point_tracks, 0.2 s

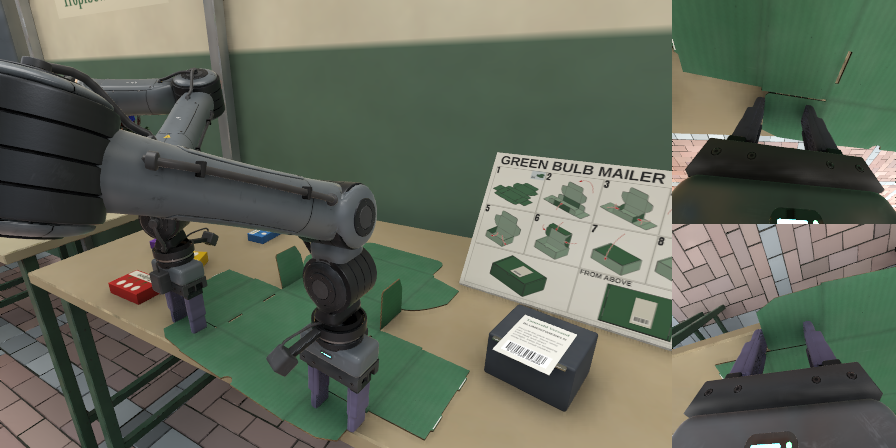R 2 253 567, -1 92 39, -79 -25 56, 53. L -279 180 773, 6 94 34, 79 17 -59, 53. Base. Camera 458, -3 -93 -37
0: (337.8, 335.2, 0.520)
1: (358.1, 419.1, 0.546)
2: (316.5, 392.6, 0.587)
10: (175.4, 260.6, 0.732)
11: (198.8, 324.1, 0.751)
12: (176.8, 312.4, 0.794)
base: (0.000, 0.000, 0.000)

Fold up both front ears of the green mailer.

0: (334.7, 331.6, 0.522)
1: (352.0, 413.9, 0.552)
2: (312.4, 388.0, 0.590)
10: (176.4, 259.7, 0.729)
11: (200.8, 323.3, 0.746)
12: (179.5, 313.1, 0.789)
